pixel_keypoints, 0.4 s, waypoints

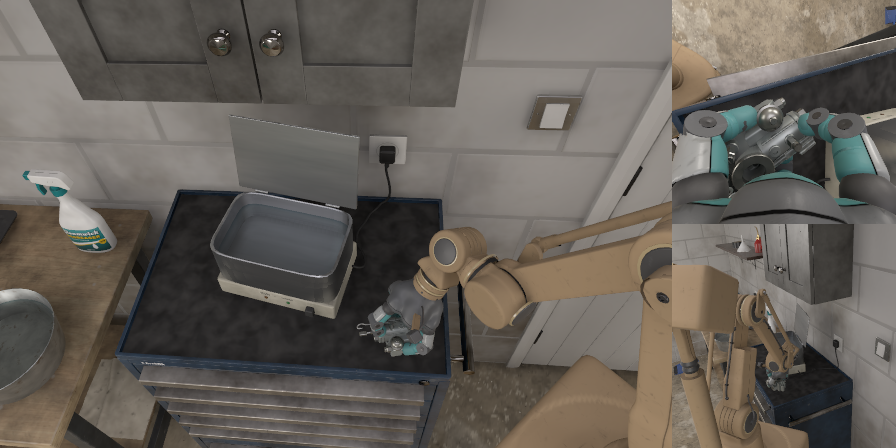R 108 200 939, -42 73 54, -66 -66 37, 53, tips 0 -41 118, 24 14 115, -37 21 120. Camera 956, -5 -62 -78

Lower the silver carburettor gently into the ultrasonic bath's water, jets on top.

R575524429546606445530566445t500513495i492495495m523487488
